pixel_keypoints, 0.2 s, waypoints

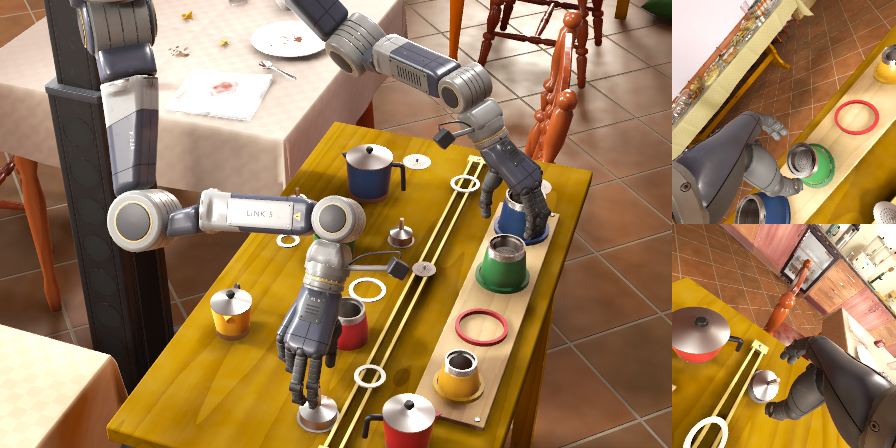R -25 226 1533, 0 81 59, -38 55 -74, 71, tips 15 4 125, 24 90 126, 7 90 125, -10 40 66, -22 39 59. L 290 -6 1768, 0 81 58, -78 -36 51, 71, tips 15 -4 125, 24 -90 126, 7 -90 126, -10 -40 66, -21 -39 60. Base. Camera 1159, 0 -81 -59

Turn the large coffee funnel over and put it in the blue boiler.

R480654507493717506470774508t500500500i500500500m500500500r500501499l500500500 L677404499647478501695509500t500500500i500500500m500500500r500499499l500500500 B500500500
